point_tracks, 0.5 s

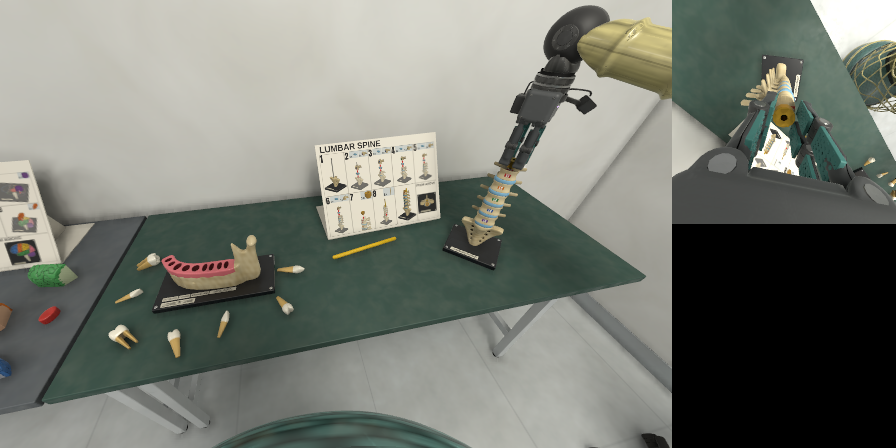R 430 -161 604, 0 77 64, -69 46 -55, 28. Base. Head -6 40. Camera 581, 0 -76 -65
0: (541.3, 101.8, 0.527)
1: (517.8, 152.6, 0.617)
2: (511.8, 159.0, 0.591)
base: (0.000, 0.000, 0.000)
head: (-0.100, 0.701)

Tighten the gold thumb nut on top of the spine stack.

0: (540.6, 101.9, 0.528)
1: (514.5, 151.3, 0.624)
2: (514.1, 160.5, 0.586)
